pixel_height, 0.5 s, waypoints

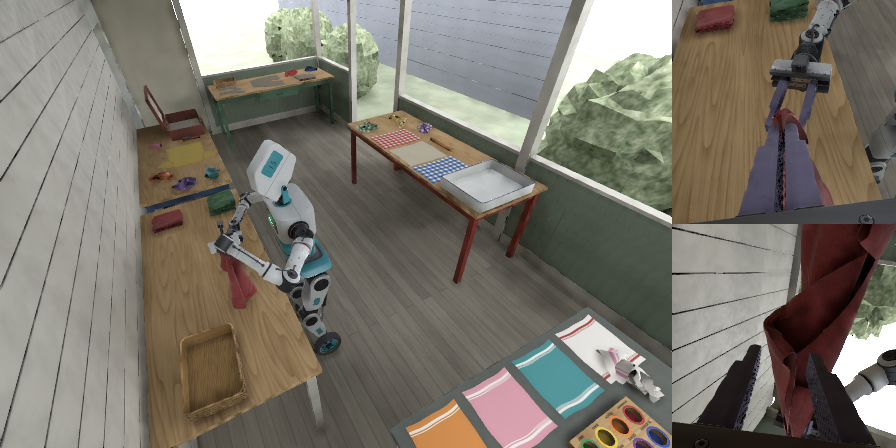R -637 1196 1231, 11 -9 -99, 99 0 12, 46. L -583 1040 1137, -34 64 68, 89 0 45, 4. Base. Camera 1506, -3 64 77, 100 5 0

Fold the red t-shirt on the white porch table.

R226254311 L224243466500500500496 B500500500
